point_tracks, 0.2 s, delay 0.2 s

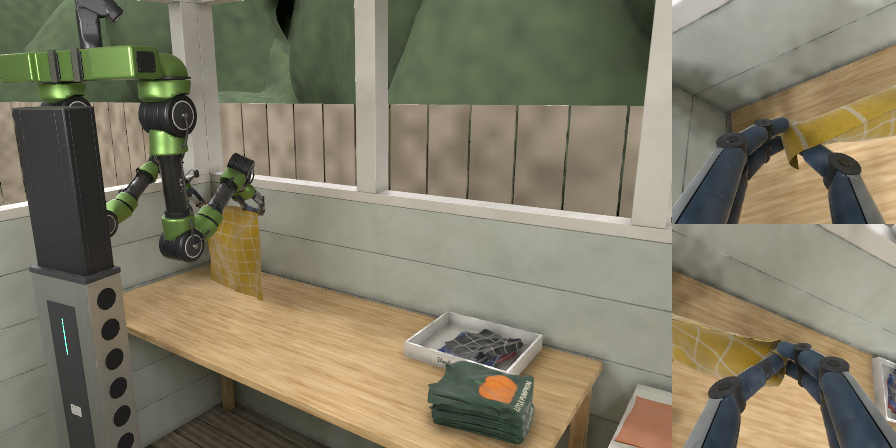R -278 -51 2030, 45 53 72, 89 -28 -35, 0, tips 0 -7 146, 12 2 147, -12 4 148. L -540 -82 2228, 44 54 72, 51 51 -70, 0, tips 0 8 146, 12 -3 147, -12 -4 148. Base. Camera 1659, -2 -97 -25
0: (239.8, 190.0, 1.944)
1: (256.3, 209.7, 2.033)
2: (260.9, 208.1, 2.026)
3: (0.000, -0.007, 0.146)
4: (0.012, 0.002, 0.147)
5: (-0.012, 0.004, 0.148)
10: (180.8, 185.0, 2.142)
11: (200.9, 203.8, 2.221)
12: (199.2, 201.4, 2.235)
13: (0.000, 0.008, 0.146)
14: (0.012, -0.003, 0.147)
15: (-0.012, -0.004, 0.148)
base: (0.000, 0.000, 0.000)

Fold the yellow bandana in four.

3: (0.000, 0.004, 0.141)
4: (0.012, -0.006, 0.143)
5: (-0.012, -0.006, 0.143)
13: (0.000, -0.002, 0.142)
14: (0.012, 0.005, 0.144)
15: (-0.012, 0.005, 0.144)
